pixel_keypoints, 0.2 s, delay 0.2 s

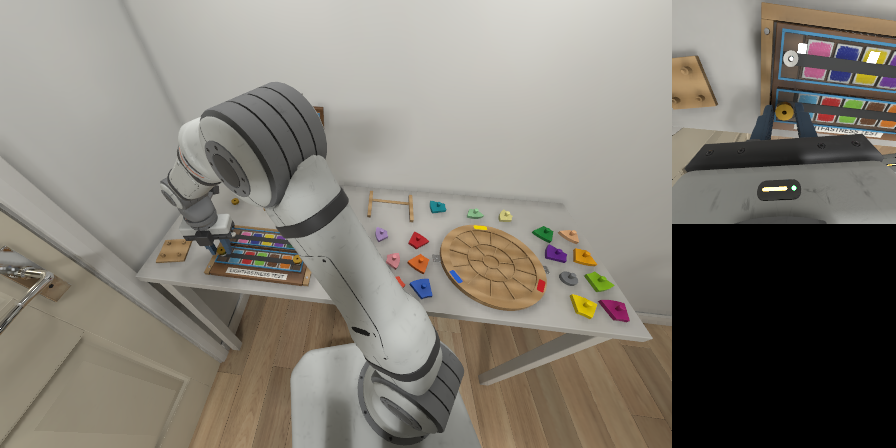R -319 70 699, -1 65 76, 100 -5 5, 30. Base. Camera 1444, 0 -66 -75

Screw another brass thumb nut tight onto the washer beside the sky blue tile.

R368494501379539495392533505
